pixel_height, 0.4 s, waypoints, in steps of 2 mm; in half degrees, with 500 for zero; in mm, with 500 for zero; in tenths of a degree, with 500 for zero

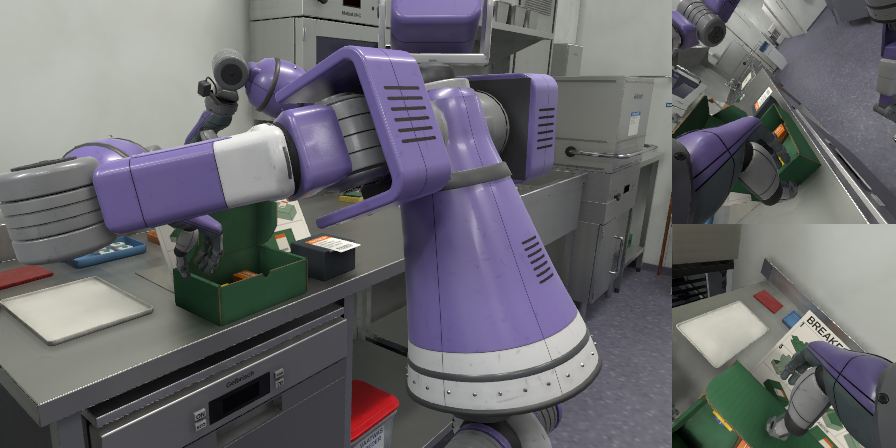R -257 190 1083, 23 96 -13, -83 26 49, 57, tips 15 11 124, 21 83 125, 4 83 125, -12 83 122. L -245 323 892, -18 97 17, -67 0 -74, 26, tips 15 -26 124, 21 -67 125, 4 -67 125, -13 -67 121. Base. Camera 1344, 0 26 97, 100 -1 0

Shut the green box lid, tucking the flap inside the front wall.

R229201556500501500499t500501500i500500500m500500500r500500500 L160270504493488491495t500496500i500504500m500504500r500502500 B500500500
